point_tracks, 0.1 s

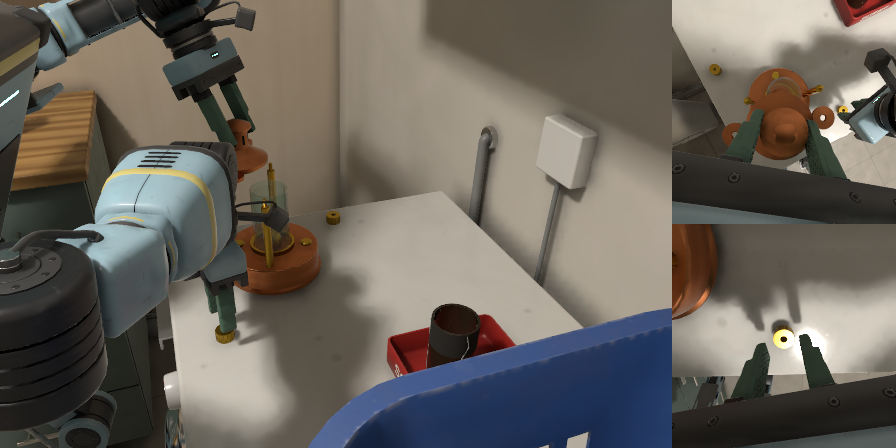R -153 118 749, 1 86 52, 50 45 -74, 34. L -142 -132 803, 39 85 35, -35 49 -80, 45. Base. Camera 537, -1 -85 -52
0: (210.1, 235.8, 0.687)
1: (214.1, 300.4, 0.769)
2: (228.1, 323.2, 0.728)
10: (196.0, 50.5, 0.761)
11: (224.2, 139.2, 0.777)
12: (246.7, 122.9, 0.829)
base: (0.000, 0.000, 0.000)

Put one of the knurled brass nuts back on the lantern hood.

0: (210.7, 245.2, 0.694)
1: (214.6, 308.2, 0.776)
2: (228.6, 331.2, 0.736)
10: (212.4, 51.7, 0.754)
11: (242.6, 139.7, 0.772)
12: (261.1, 125.8, 0.817)
